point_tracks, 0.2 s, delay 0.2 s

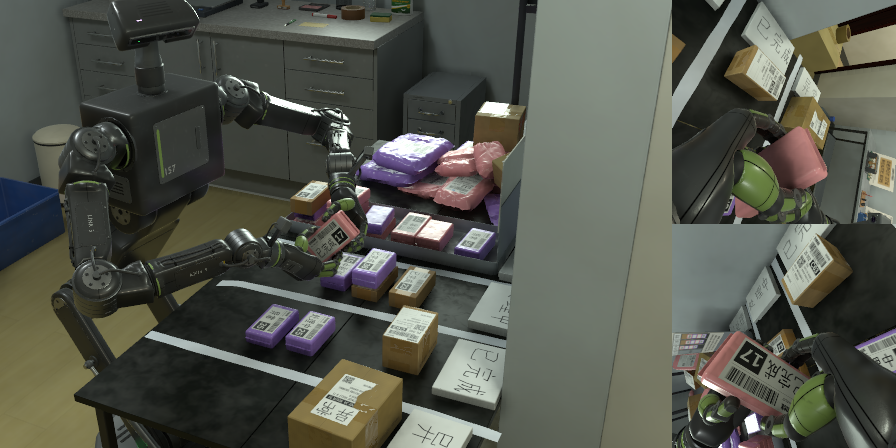R -23 46 1824, 45 -39 80, 65 76 -1, 60, tips 15 7 124, 24 82 125, 6 82 125, -10 40 60, -21 40 54. L 5 15 1803, -43 41 -80, -66 -75 -3, 61, tips 15 -10 125, 23 -86 125, 6 -86 125, -10 -43 56, -22 -41 51. Base. Camera 1073, -2 -89 -45
0: (297.7, 267.2, 1.728)
1: (312.6, 230.1, 1.824)
2: (336.3, 257.5, 1.824)
3: (0.015, 0.007, 0.124)
4: (0.024, 0.082, 0.125)
5: (0.006, 0.082, 0.125)
6: (-0.010, 0.040, 0.060)
7: (-0.021, 0.040, 0.054)
10: (359.8, 208.1, 1.899)
11: (325.0, 216.1, 1.802)
12: (349.4, 243.9, 1.804)
13: (0.015, -0.010, 0.125)
14: (0.023, -0.086, 0.125)
15: (0.006, -0.086, 0.125)
16: (-0.010, -0.043, 0.056)
17: (-0.022, -0.041, 0.051)
base: (0.000, 0.000, 0.000)

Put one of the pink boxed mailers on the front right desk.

0: (297.8, 267.3, 1.727)
1: (314.8, 232.7, 1.824)
2: (334.1, 255.1, 1.824)
3: (0.017, 0.041, 0.119)
4: (0.022, 0.063, 0.122)
5: (0.005, 0.064, 0.121)
6: (-0.010, 0.041, 0.057)
7: (-0.021, 0.041, 0.052)
10: (361.4, 206.3, 1.908)
11: (323.1, 209.7, 1.810)
12: (354.9, 246.3, 1.813)
13: (0.016, 0.009, 0.124)
14: (0.024, -0.102, 0.125)
15: (0.006, -0.103, 0.125)
16: (-0.010, -0.041, 0.059)
17: (-0.022, -0.039, 0.053)
